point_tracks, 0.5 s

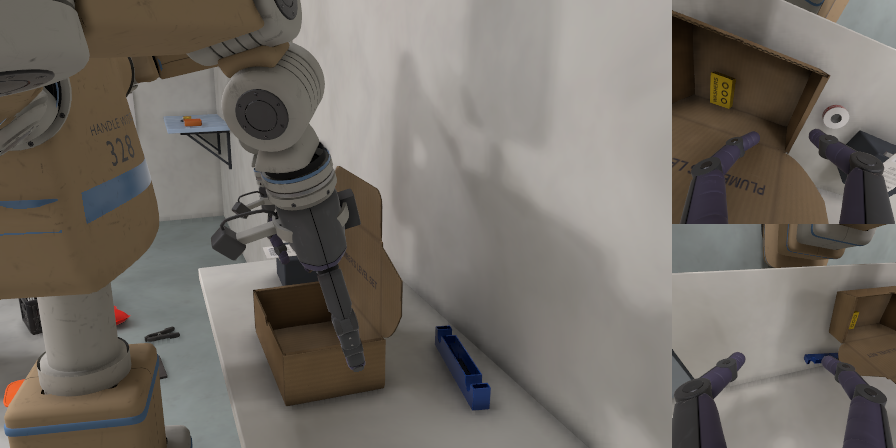R 5 92 587, 22 81 55, -22 -51 83, 89, tips 0 -54 146, 0 53 147. L -71 64 1061, 22 92 32, -62 -11 77, 56, tips 0 37 146, 0 -36 146. Base. Camera 509, -1 -96 -29
0: (310.4, 217.1, 0.522)
1: (353.7, 355.2, 0.542)
2: (328.1, 283.6, 0.633)
3: (0.000, -0.054, 0.146)
4: (0.000, 0.053, 0.147)
10: (278.0, 195.7, 1.023)
11: (283.1, 255.8, 1.091)
12: (307.9, 262.8, 1.032)
13: (0.000, 0.037, 0.146)
14: (0.000, -0.036, 0.146)
base: (0.000, 0.000, 0.000)

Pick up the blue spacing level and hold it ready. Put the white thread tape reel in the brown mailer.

0: (309.9, 216.7, 0.522)
1: (353.4, 354.8, 0.542)
2: (327.7, 283.1, 0.633)
10: (277.9, 195.7, 1.024)
11: (283.0, 255.8, 1.091)
12: (307.8, 262.7, 1.032)
base: (0.005, -0.016, 0.257)
